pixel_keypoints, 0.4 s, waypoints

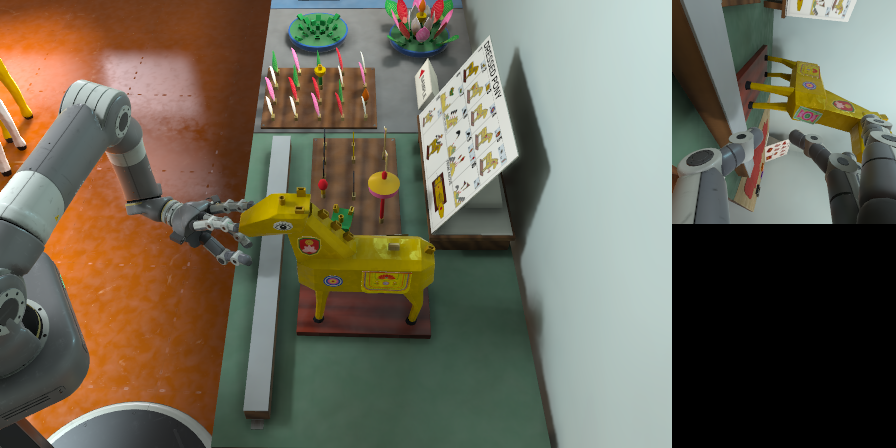R -210 51 1434, 88 40 -27, 8 -68 -73, 34, tips 0 -40 176, 30 106 171, 0 17 179, -30 95 176. Base. Camera 1266, -1 -63 -78

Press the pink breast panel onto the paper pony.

R364504495407550497408516492t500499500i500515489m500522499r500523486 B500500500
